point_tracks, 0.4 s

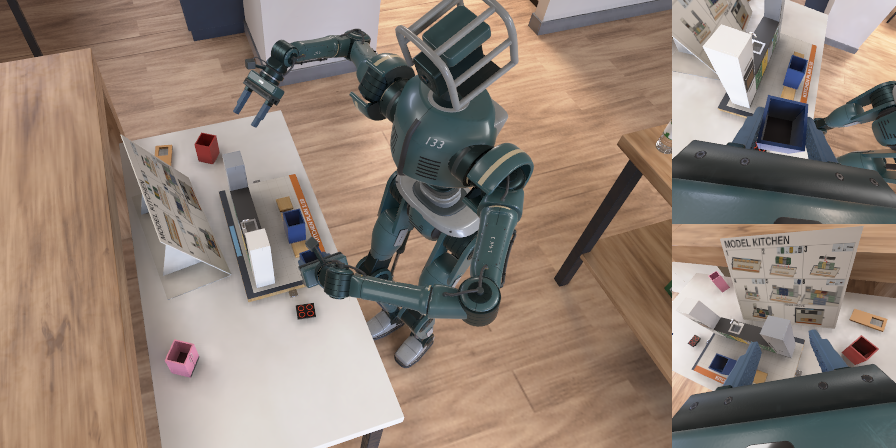R -259 -312 1613, -55 82 17, -72 -57 39, 68. L -58 94 1429, -31 -17 93, 92 -32 25, 53. Base. Camera 1411, 2 -60 -80
0: (267.3, 79.5, 1.592)
1: (255.6, 122.8, 1.595)
2: (235.6, 107.9, 1.630)
10: (326.2, 271.2, 1.317)
11: (325.4, 254.8, 1.438)
12: (299.0, 264.3, 1.420)
base: (0.000, 0.000, 0.000)

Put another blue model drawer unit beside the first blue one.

0: (267.5, 79.4, 1.592)
1: (255.8, 122.7, 1.595)
2: (235.8, 107.8, 1.630)
10: (326.3, 271.0, 1.317)
11: (323.8, 255.3, 1.437)
12: (300.9, 263.5, 1.421)
base: (-0.021, -0.071, 0.094)
